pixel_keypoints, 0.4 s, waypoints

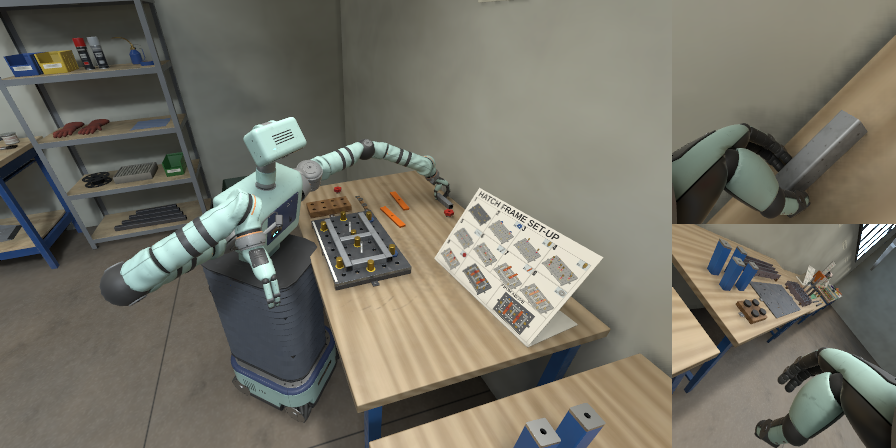R -146 158 731, 5 84 54, 40 47 -78, 45, tips 13 10 104, 18 68 105, 3 68 105. L 510 -132 1578, 5 84 54, -95 21 -23, 34, tips 13 -16 104, 18 -62 105, 3 -62 105. Base. Camera 762, -5 -84 -54

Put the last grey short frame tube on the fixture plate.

R426540500t500500500m500501500 L606425501599461502607459500t500494500i500507500m500508500 B500500500
